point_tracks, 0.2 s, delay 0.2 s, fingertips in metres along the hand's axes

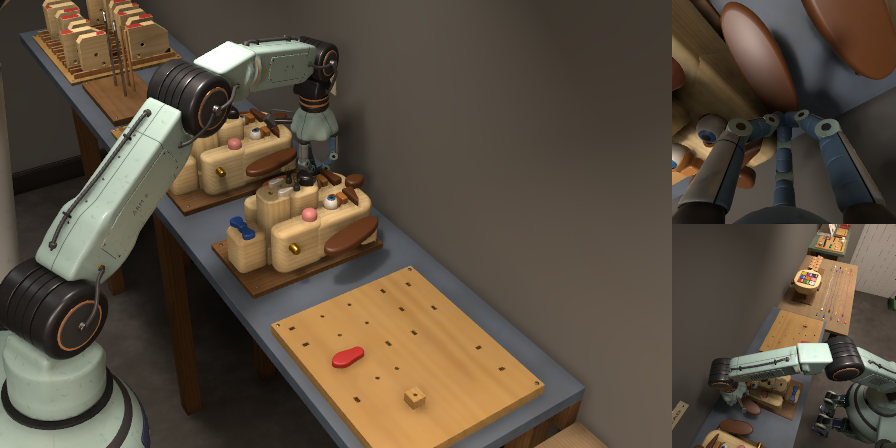R -44 -114 1628, -1 80 60, 53 -50 68, 0, tips 0 -6 146, 6 4 146, -6 4 146. Base. Camera 957, 2 -80 -59
0: (313.4, 118.3, 1.556)
1: (311.2, 170.9, 1.621)
2: (316.5, 166.5, 1.635)
3 thumb: (0.000, -0.006, 0.146)
4 index: (0.006, 0.004, 0.146)
5 middle: (-0.006, 0.004, 0.146)
base: (0.000, 0.000, 0.000)

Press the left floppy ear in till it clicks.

0: (314.2, 114.5, 1.552)
1: (311.3, 167.5, 1.616)
2: (316.7, 163.3, 1.630)
3 thumb: (0.000, 0.000, 0.144)
4 index: (-0.002, -0.002, 0.142)
5 middle: (0.002, -0.001, 0.142)
